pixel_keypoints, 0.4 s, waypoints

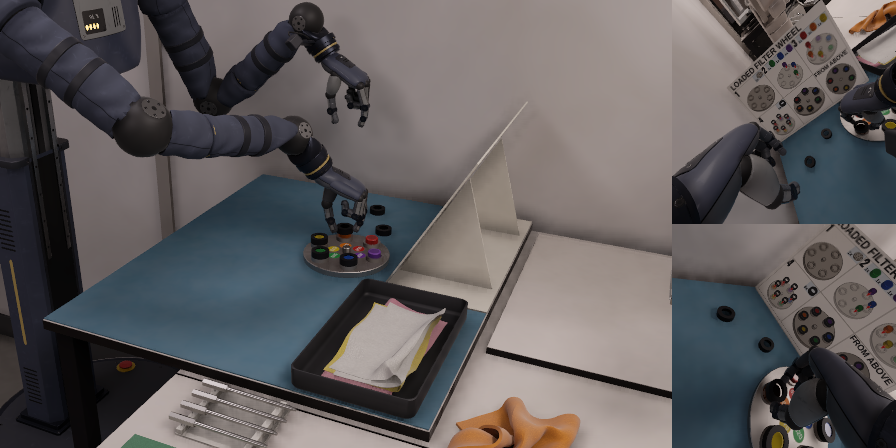R 19 4 1512, -2 91 41, 100 -2 10, 17, tips 15 24 124, 15 67 125, 7 44 68, -10 41 60, -22 41 54. L 26 -222 1607, -2 91 41, -92 -17 34, 27, tips 15 -18 125, 15 -76 126, 6 -43 74, -10 -40 66, -22 -39 59. Base. Camera 670, 2 -91 -41

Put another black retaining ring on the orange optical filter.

R510421502503506503514505502t500505499i500495499m500500500r500500500l500500500 L513258500502341499520345501t500500500i500500500m500500500r500500499l500500500 B500500500
